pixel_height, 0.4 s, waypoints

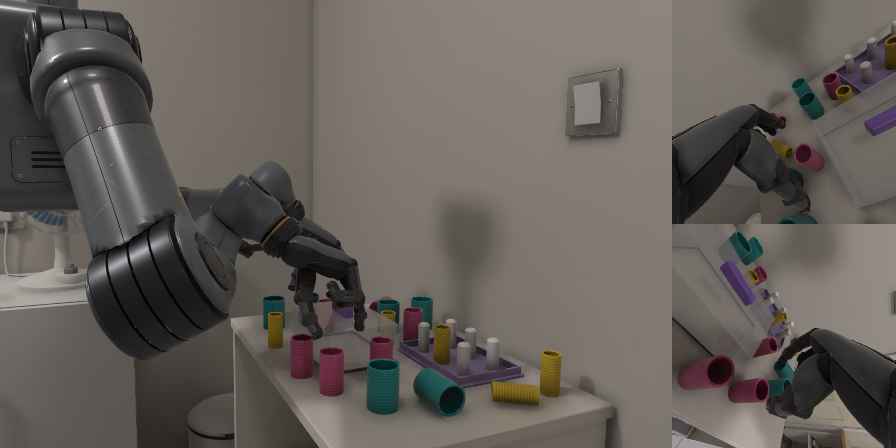R 6 222 730, 23 89 -38, 93 -9 37, 34, tips 16 12 123, 27 81 125, 6 44 75, -13 40 66. L -29 223 1020, 0 100 0, -87 0 -49, 96, tips 17 13 122, 29 -106 124, 6 -107 125, -18 -107 121. Camera 319, 0 10 99, 100 -1 0

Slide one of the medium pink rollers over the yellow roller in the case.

R329334083494504497500t500500500i500500500m500500499r500500500 L320280096
